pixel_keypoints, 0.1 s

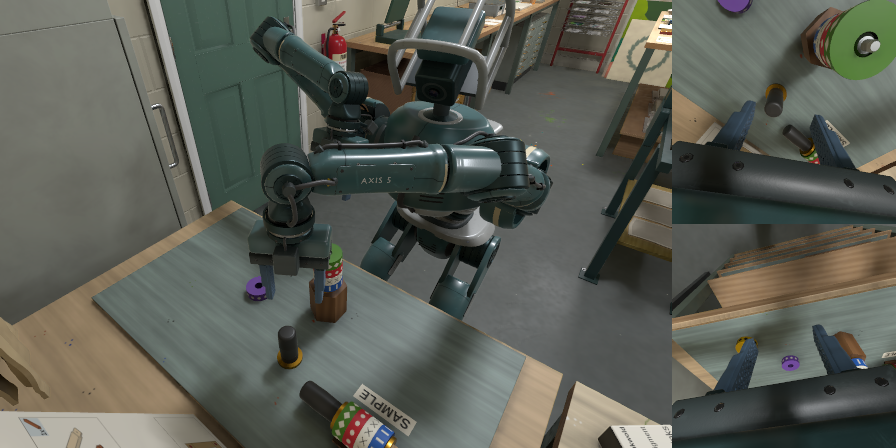R -8 -77 816, -16 89 43, 81 36 -46, 66. L -65 106 589, -1 81 59, 100 7 -7, 66. Base. Camera 1456, 0 -79 -62

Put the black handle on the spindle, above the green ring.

R504364500 L448530495480615508425619489 B500500500
